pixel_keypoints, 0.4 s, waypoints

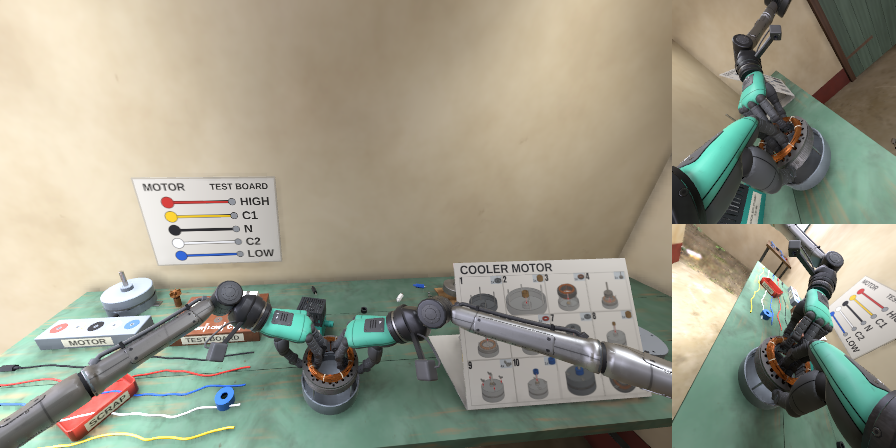R 35 301 511, -20 87 45, -95 -28 11, 20, tips 15 29 124, 25 64 125, 7 63 125, -10 43 56, -22 42 51. L -60 295 517, 28 88 39, -96 25 12, 21, tips 14 -28 124, 24 -65 125, 6 -63 125, -10 -43 56, -22 -42 51. Base. Camera 1366, 1 -93 -37

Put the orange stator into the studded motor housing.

R530666517520724517509717514t503528489i498487496m498484492r500500500l500500500 L451657516466716513477713516t500470489i498514495m499514493r500501500l501501501 B500500500
